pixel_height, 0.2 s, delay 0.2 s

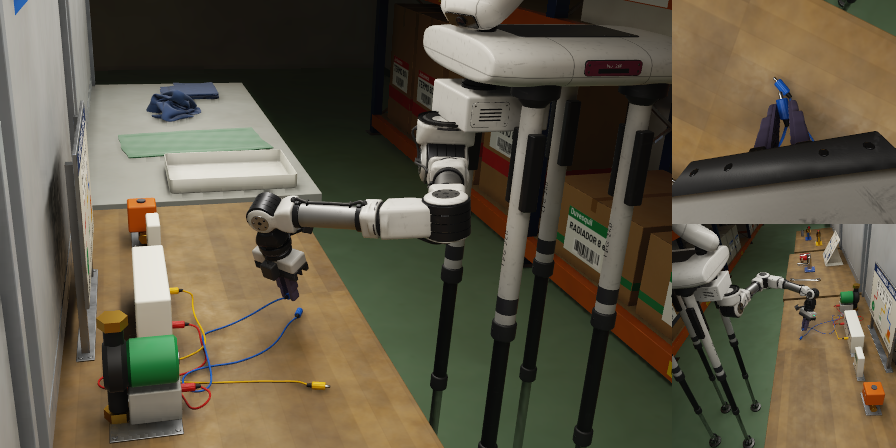R -71 777 1558, 22 93 28, 80 0 -60, 14. Base. Camera 848, 1 37 93, 100 -4 0

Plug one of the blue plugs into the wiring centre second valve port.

R279286079500464500487 B500500500
